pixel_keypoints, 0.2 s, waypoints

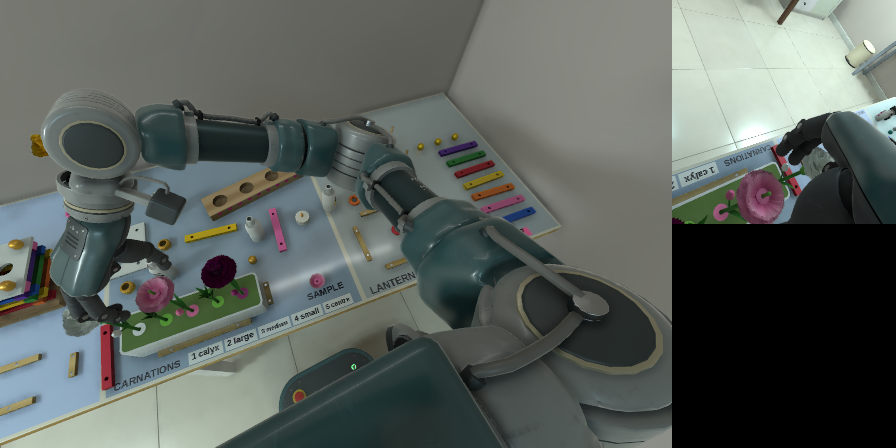R -280 90 395, -1 49 87, -52 74 -42, 65, tips 15 6 125, 24 86 126, 7 86 126, -10 40 64, -22 40 57. Base. Head -26 60. Camera 619, 0 -49 -87

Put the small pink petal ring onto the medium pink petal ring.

R260511448347538462300608463t500501500i500500500m500500500r500500501l500500499 B500500500
